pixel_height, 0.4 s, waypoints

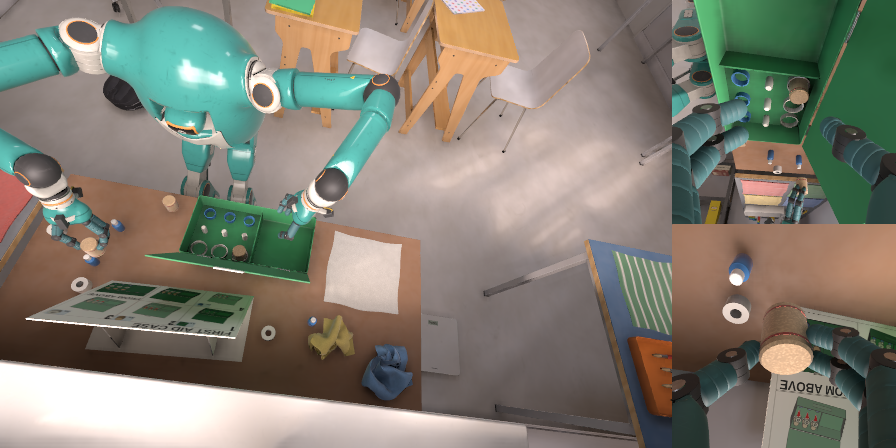R -500 866 307, 6 94 -33, 97 1 22, 32, tips 0 -25 145, 12 25 146, -12 25 146. L 0 778 372, -41 91 1, -3 0 -100, 56, tips 0 37 146, 12 -36 147, -12 -36 147. Base. Camera 1028, 17 89 43, 98 -18 0

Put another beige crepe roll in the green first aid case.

R151228164500470499485t500510497i500491498m500491498 L283221250t500500500i500500500m500500500 B500500500
